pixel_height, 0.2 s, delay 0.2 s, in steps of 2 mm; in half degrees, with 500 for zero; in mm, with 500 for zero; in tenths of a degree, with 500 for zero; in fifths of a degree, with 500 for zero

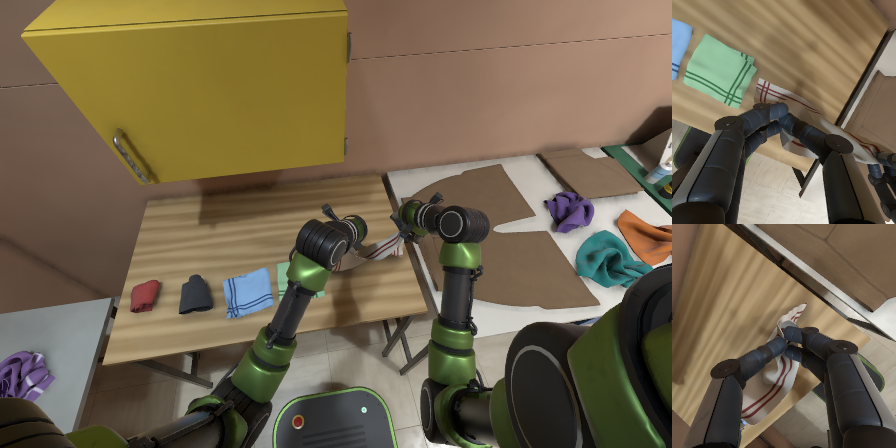R 185 652 444, -4 94 35, 76 25 -60, 0, tips 0 -6 142, 12 8 145, -12 7 144. L 23 649 403, -4 92 38, 82 -19 55, 0, tips 0 3 143, 12 -4 144, -12 -7 146. Base. Head -9 54. Camera 1654, 0 82 58, 100 0 0

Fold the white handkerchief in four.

R408222522511499500500t500505498i500495498m500495498 L342231522509498500500t500494497i500504498m500508497 B500500500 E500500
